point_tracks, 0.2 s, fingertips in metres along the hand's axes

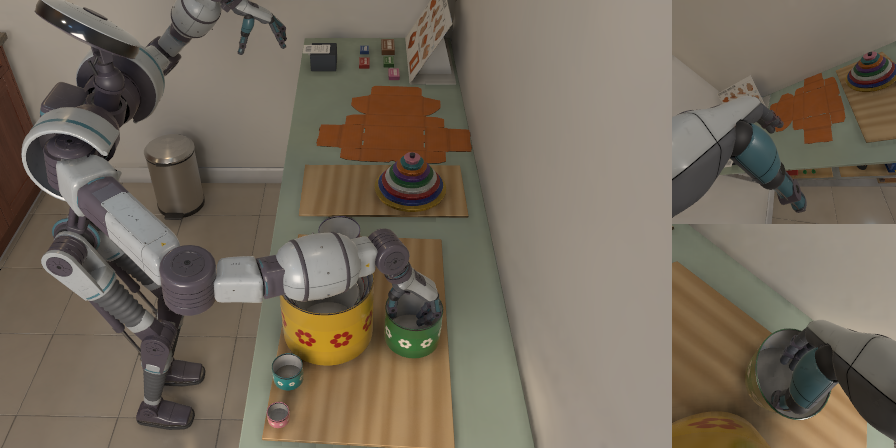R 181 229 1674, -21 74 64, 98 15 16, 51, tips 21 23 153, 30 95 155, 6 94 155. L -248 -595 2204, 2 75 66, -95 23 -23, 119, tips 21 14 152, 30 -130 154, 6 -130 154. Base. Camera 1373, -2 -75 -66
0: (420.2, 280.7, 1.597)
1: (392.8, 311.1, 1.669)
2: (419.6, 314.6, 1.680)
3 thumb: (0.021, 0.023, 0.153)
4 index: (0.030, 0.095, 0.155)
5 middle: (0.006, 0.094, 0.155)
10: (257.3, 10.8, 2.124)
11: (240.5, 48.9, 2.188)
12: (280.9, 41.8, 2.220)
13 thumb: (0.021, 0.014, 0.152)
14 index: (0.030, -0.130, 0.154)
15 middle: (0.006, -0.130, 0.154)
base: (0.000, 0.000, 0.000)

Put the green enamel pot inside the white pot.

0: (419.9, 284.7, 1.605)
1: (392.0, 314.7, 1.676)
2: (420.0, 318.3, 1.688)
3 thumb: (0.021, 0.021, 0.153)
4 index: (0.030, 0.096, 0.155)
5 middle: (0.006, 0.096, 0.155)
10: (257.4, 10.8, 2.124)
11: (240.7, 48.9, 2.187)
12: (281.0, 41.8, 2.220)
